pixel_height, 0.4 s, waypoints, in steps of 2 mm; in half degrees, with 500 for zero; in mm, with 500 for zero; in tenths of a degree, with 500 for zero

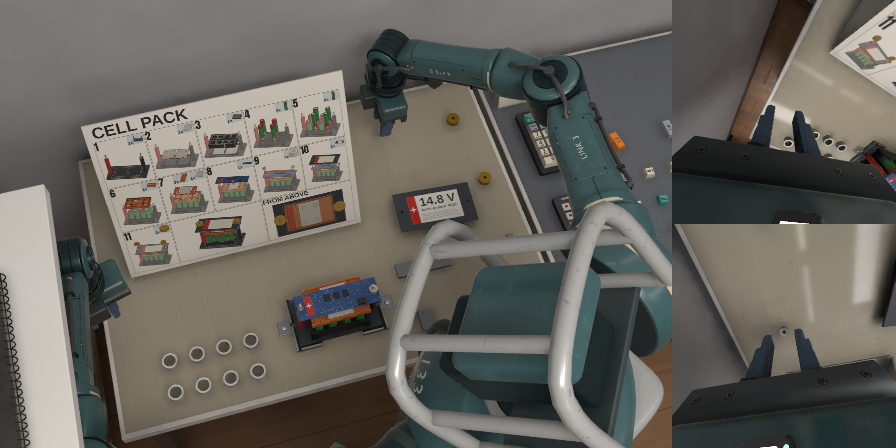R 109 1302 854, 1 100 0, 27 0 -96, 30. L -346 1226 438, 0 100 -1, 86 0 50, 26. Base. Camera 2144, 1 90 44, 100 -2 0

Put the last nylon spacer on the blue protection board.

R380129406500500500500 L102315459
